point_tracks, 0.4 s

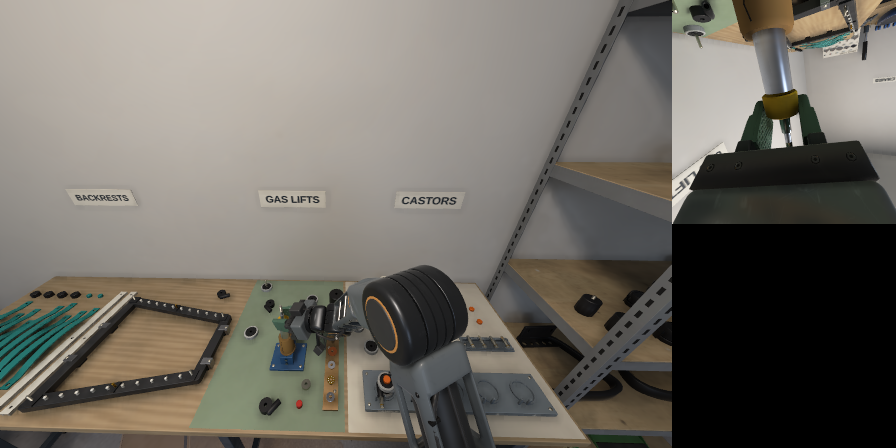R -158 279 662, -88 17 45, -33 47 -82, 33. Base. Camera 766, 0 -87 -49
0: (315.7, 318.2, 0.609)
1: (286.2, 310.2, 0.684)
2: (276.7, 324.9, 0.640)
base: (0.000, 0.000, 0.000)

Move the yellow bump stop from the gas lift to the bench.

0: (315.5, 315.1, 0.603)
1: (282.9, 311.7, 0.665)
2: (279.3, 317.2, 0.648)
